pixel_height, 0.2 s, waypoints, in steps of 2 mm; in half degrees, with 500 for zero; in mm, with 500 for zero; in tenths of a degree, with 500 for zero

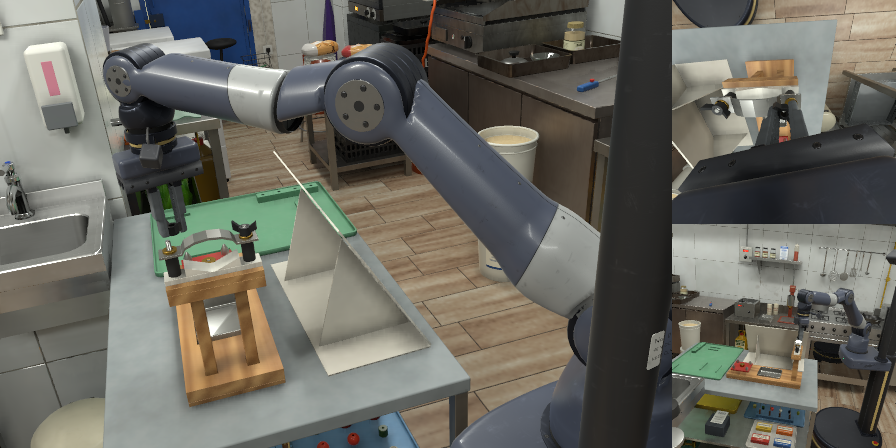R -275 388 842, 0 100 1, -86 0 -51, 16. Base. Camera 1556, -4 43 90, 100 8 0

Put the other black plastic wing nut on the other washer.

R172229580501501500494 B500500500
